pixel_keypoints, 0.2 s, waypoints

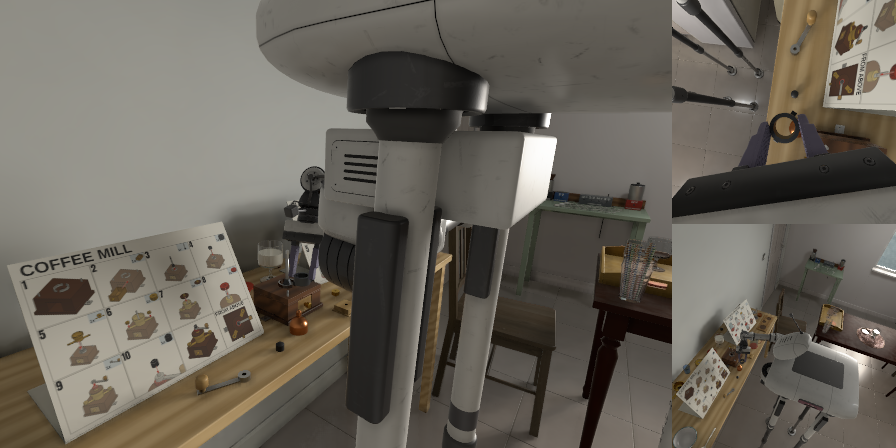R -80 117 843, -14 98 -14, -96 -10 26, 39. Base. Camera 490, 3 -97 -24

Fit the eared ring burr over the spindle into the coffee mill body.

R474482510472556511455551516 B500500500
